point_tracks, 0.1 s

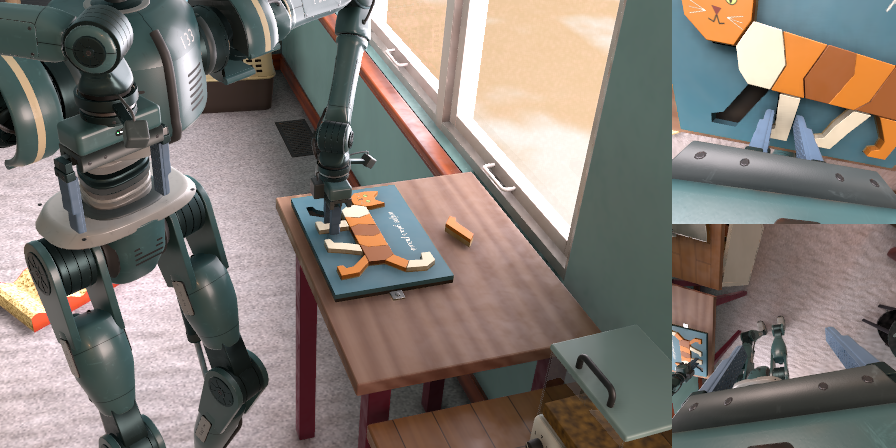R -261 -27 1047, -3 83 56, -69 39 -61, 110. L -9 0 1836, -3 83 56, 30 54 -79, 28. Base. Camera 1070, 3 -83 -56
0: (107.9, 112.3, 0.979)
1: (163.5, 181.6, 1.086)
2: (73.0, 222.0, 1.007)
10: (332.4, 174.4, 1.769)
11: (334.1, 229.1, 1.817)
12: (327.4, 216.9, 1.855)
base: (0.000, 0.000, 0.000)

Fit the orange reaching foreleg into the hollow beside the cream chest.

0: (107.5, 112.2, 0.979)
1: (163.2, 181.5, 1.086)
2: (72.7, 221.9, 1.007)
10: (334.6, 168.6, 1.761)
11: (336.1, 223.7, 1.809)
12: (329.6, 211.5, 1.847)
